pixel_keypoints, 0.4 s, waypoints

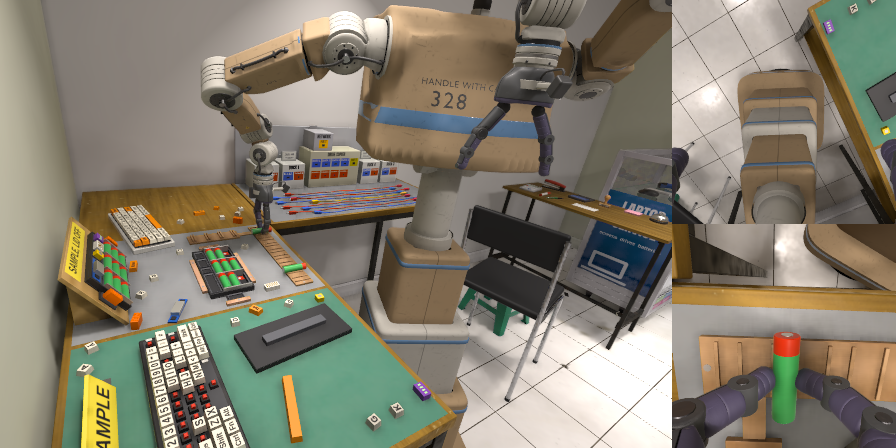R -233 12 1102, -11 92 38, 52 38 -77, 11, tips 0 -13 146, 0 15 146. L 281 -99 585, -10 92 38, -99 -6 -14, 126, tips 0 75 146, 0 -74 147. Base. Camera 482, 11 -92 -38

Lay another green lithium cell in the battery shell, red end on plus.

R423439467419494462423497472t500514494i500478490 L689296500625405500706415500 B500500500
